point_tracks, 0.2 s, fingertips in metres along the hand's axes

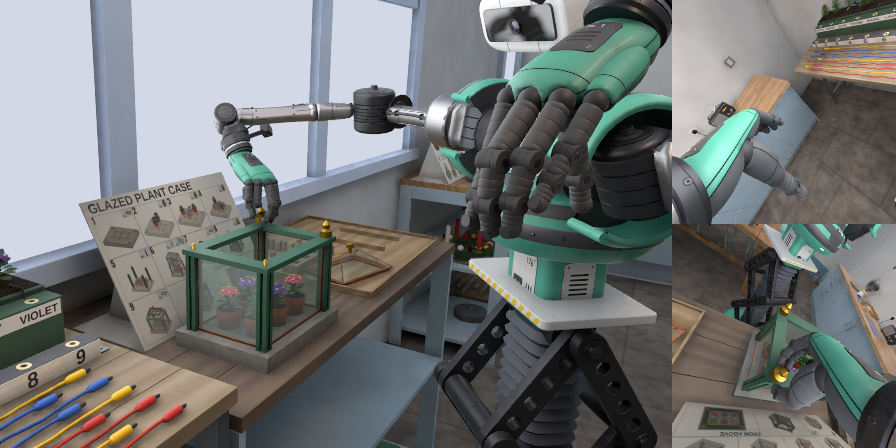R -163 -19 1322, -5 96 26, 73 21 -65, 31, tips 15 24 124, 24 70 125, 6 70 125, -10 40 66, -22 39 59. L 146 -13 450, -4 97 26, 82 -12 57, 96, tips 15 12 123, 21 -106 124, 4 -106 125, -13 -107 122, -28 -104 102. Base. Camera 550, 5 -96 -26
0: (260.5, 158.9, 1.291)
1: (251.9, 211.7, 1.339)
2: (267.3, 216.5, 1.305)
3 thumb: (0.015, 0.024, 0.124)
4 index: (0.024, 0.070, 0.125)
5 middle: (0.006, 0.070, 0.125)
6 ring: (-0.010, 0.040, 0.066)
7 little: (-0.022, 0.039, 0.059)
10: (556.0, 34.1, 0.419)
11: (580.3, 197.6, 0.483)
12: (480.0, 213.4, 0.417)
13 thumb: (0.015, 0.012, 0.123)
14 index: (0.021, -0.106, 0.124)
15 middle: (0.004, -0.106, 0.125)
16 ring: (-0.013, -0.107, 0.122)
17 little: (-0.028, -0.104, 0.102)
base: (0.000, 0.000, 0.000)

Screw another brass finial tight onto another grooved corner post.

0: (260.4, 159.4, 1.291)
1: (252.9, 212.5, 1.337)
2: (266.6, 216.8, 1.307)
3 thumb: (0.015, 0.028, 0.124)
4 index: (0.024, 0.066, 0.125)
5 middle: (0.006, 0.066, 0.125)
7 little: (-0.021, 0.039, 0.058)
10: (555.7, 34.8, 0.419)
11: (580.2, 198.3, 0.483)
12: (479.8, 214.2, 0.417)
